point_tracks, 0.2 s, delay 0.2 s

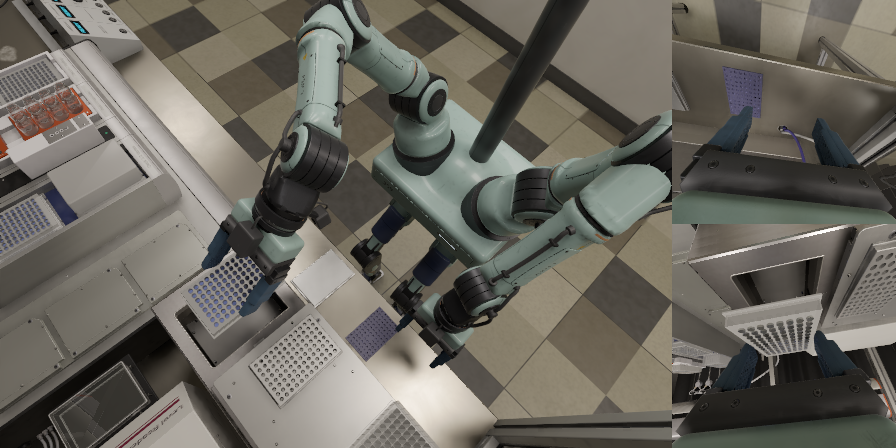R -148 84 575, -55 72 42, 67 68 -29, 80. L 169 240 818, -28 59 76, 67 68 -29, 84. Camera 1698, 7 -45 -89
0: (271.4, 220.9, 0.524)
1: (210.2, 257.0, 0.589)
2: (251.8, 308.0, 0.560)
10: (447.4, 316.8, 0.727)
11: (437.7, 361.9, 0.803)
12: (400.1, 322.1, 0.833)

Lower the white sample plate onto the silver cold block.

0: (332.4, 283.1, 0.499)
1: (262.8, 315.4, 0.563)
2: (306.2, 368.2, 0.536)
10: (447.5, 316.8, 0.728)
11: (437.8, 361.9, 0.803)
12: (400.2, 322.1, 0.834)
